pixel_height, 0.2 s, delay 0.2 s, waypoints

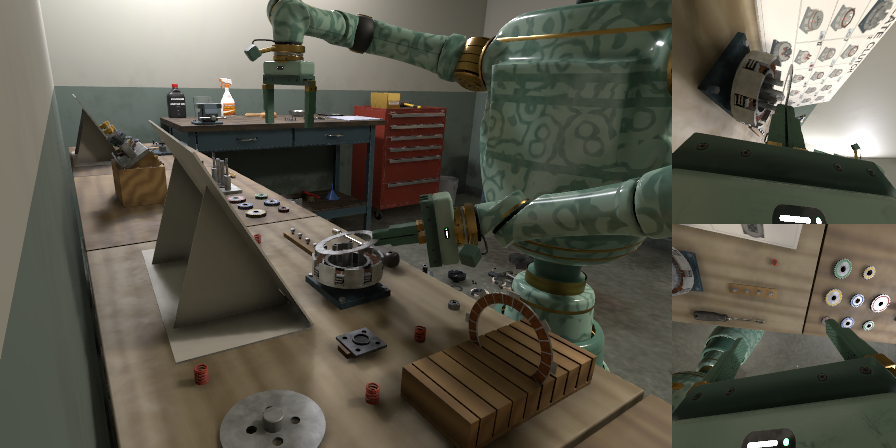R -102 81 976, -1 100 0, -78 -1 63, 110. L 79 243 677, -96 22 15, -22 -98 4, 1. Base. Camera 342, 1 31 95, 100 -2 0

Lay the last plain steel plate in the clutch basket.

R288119261500500500500 L378247080500499500499 B500499500
